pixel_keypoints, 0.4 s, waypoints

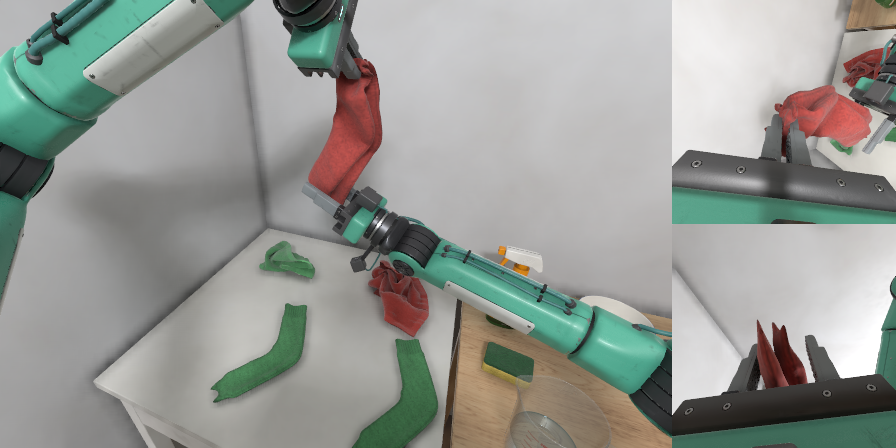R -33 -73 576, -81 -57 15, -46 45 -77, 50. L 24 -224 447, 38 8 92, -25 97 2, 6. Base. Head 12 30. Camera 1402, 0 -86 -50

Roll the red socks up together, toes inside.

R535495501489431494473448508 L479172500515274500518251500 B500500500 E500501
